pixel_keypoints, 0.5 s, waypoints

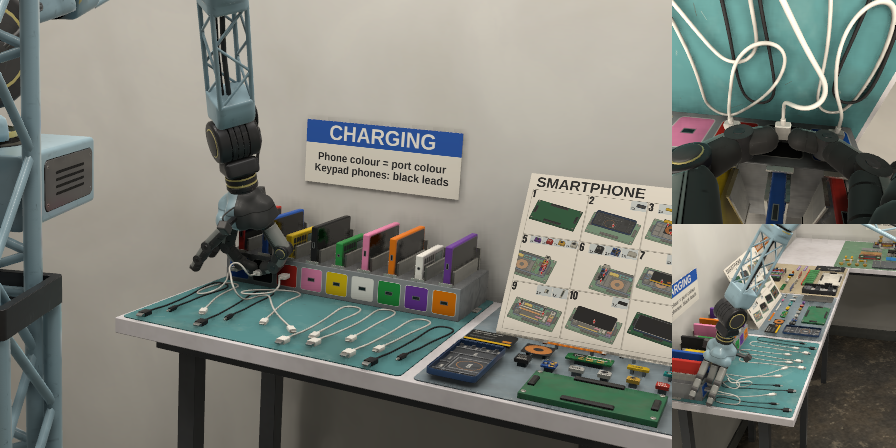R -151 90 1838, 14 90 42, -90 -7 43, 9, tips 0 -18 158, 30 126 155, 0 14 161, -30 126 156. Camera 495, 5 -98 -20

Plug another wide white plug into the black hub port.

R409490493429572494411569497t500495500i500499501m500506499r500499501
